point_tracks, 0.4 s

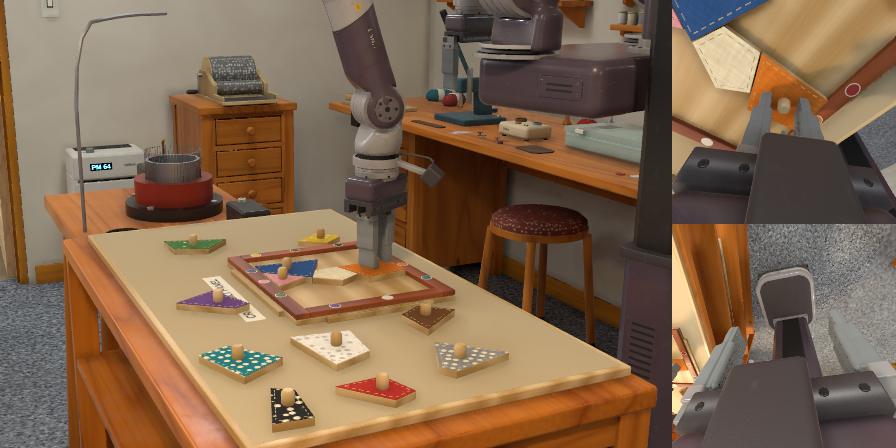R 253 -272 1725, 0 97 26, 77 -16 61, 94. L 59 47 1355, -1 97 26, 60 -20 77, 28. Base. Camera 1281, 0 -97 -26
0: (470.8, 14.8, 1.694)
1: (447.5, 81.7, 1.690)
2: (488.5, 77.8, 1.760)
10: (375.7, 176.0, 1.323)
11: (383.3, 251.2, 1.373)
12: (365.1, 258.6, 1.336)
base: (0.000, 0.000, 0.000)

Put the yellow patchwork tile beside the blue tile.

0: (471.2, 14.7, 1.694)
1: (447.7, 81.6, 1.689)
2: (488.8, 77.7, 1.759)
10: (366.1, 146.4, 1.344)
11: (374.0, 221.6, 1.393)
12: (355.7, 228.1, 1.357)
